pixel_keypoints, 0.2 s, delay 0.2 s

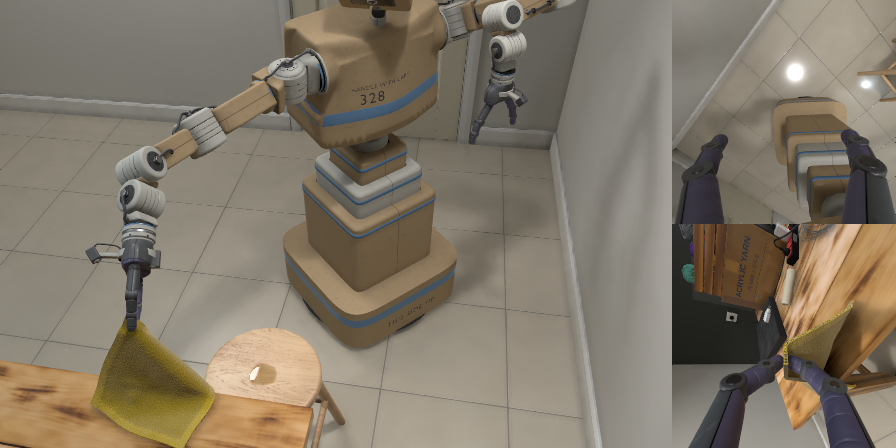R -351 171 1025, 6 91 -40, -20 40 89, 0, tips 0 -7 147, 0 10 148. L 421 -254 1590, 3 73 68, -83 40 -39, 126, tips 0 75 146, 0 -74 147. Camera 1701, -4 -74 -67

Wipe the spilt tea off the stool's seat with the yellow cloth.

R295489466292589481293591477t500518491i500475487 L662298500
